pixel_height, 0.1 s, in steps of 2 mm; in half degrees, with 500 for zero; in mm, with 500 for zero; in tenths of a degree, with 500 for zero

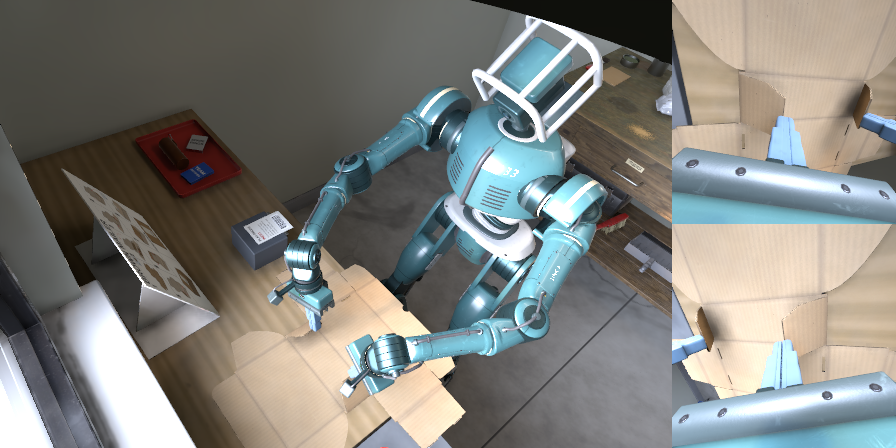R 61 1038 617, 20 95 -25, -68 32 66, 0. L 153 1038 500, -20 94 26, -50 -33 80, 0. Base. Camera 1957, 8 74 67, 99 -11 0

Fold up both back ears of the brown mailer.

R328317464505471513540 L354362462490540510500 B500500500
